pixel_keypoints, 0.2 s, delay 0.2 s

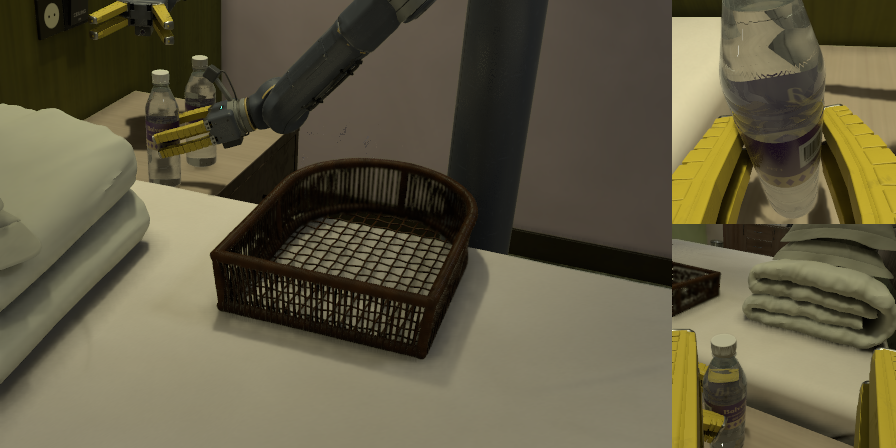R -389 -364 1723, -1 52 -85, -100 -6 -2, 110. L -326 -162 1722, -95 24 18, 5 -46 89, 51. Camera 686, 5 -89 -46

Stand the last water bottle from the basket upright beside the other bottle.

R307182500 L387349501331364498325382503
